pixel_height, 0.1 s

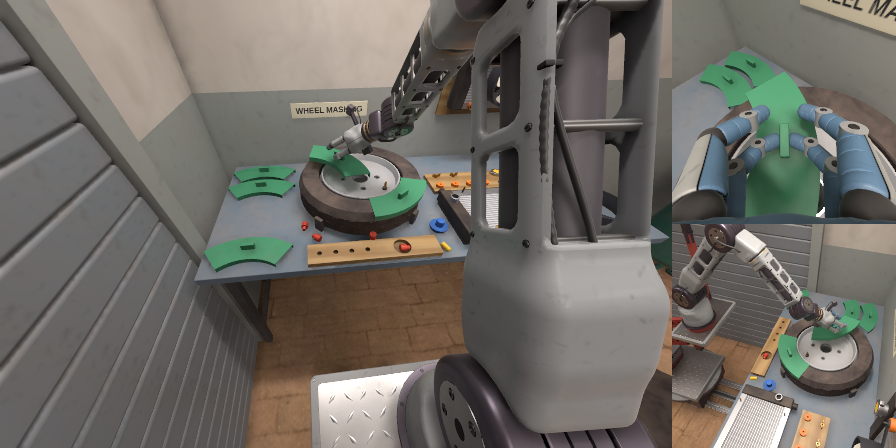R 5 369 703, -58 62 53, 67 -1 74, 30, tips 18 -23 146, 18 23 147, -18 11 144, -18 -11 144. Base. Camera 551, 0 72 69, 100 0 0

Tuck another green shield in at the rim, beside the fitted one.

R355146182499511499499t500500500i500500500m500477487r500523487 B500500500
